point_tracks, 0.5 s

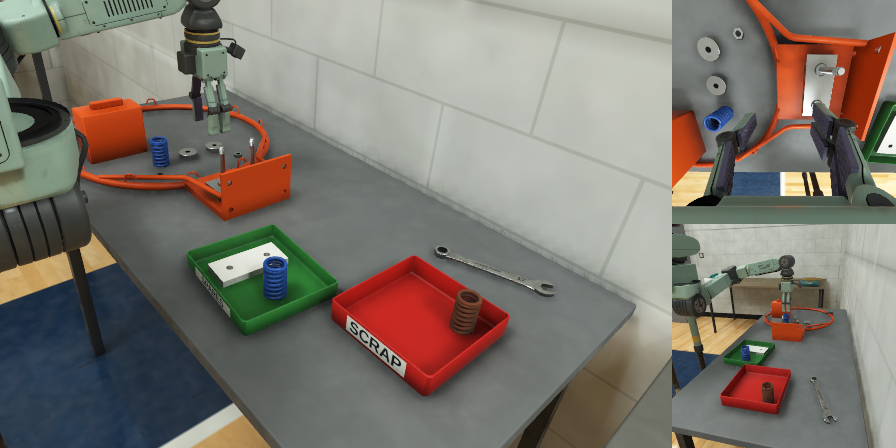R -256 -210 1015, -7 84 54, 66 44 -60, 70. Base. Camera 536, 7 -84 -54
0: (203.0, 57.6, 0.950)
1: (196.0, 111.4, 1.042)
2: (219.1, 125.7, 0.988)
base: (0.000, 0.000, 0.000)

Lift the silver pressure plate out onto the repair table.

0: (233.2, 76.0, 0.933)
1: (223.6, 129.2, 1.025)
2: (248.6, 144.6, 0.971)
